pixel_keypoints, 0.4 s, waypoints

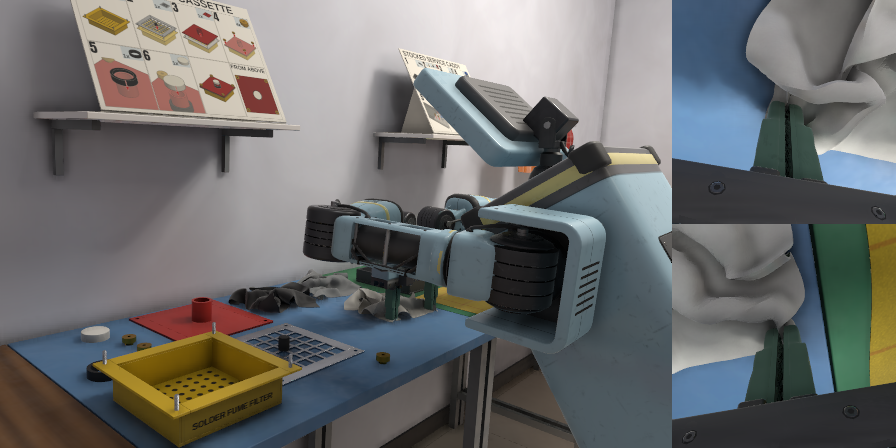R 235 199 1377, -4 99 16, 67 -9 73, 2. L 130 209 1286, -4 99 15, 67 -9 74, 2. Base. Camera 410, 4 -99 -15

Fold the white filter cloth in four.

R595526496590598497594597493 L555534490554610488550612492 B500500500
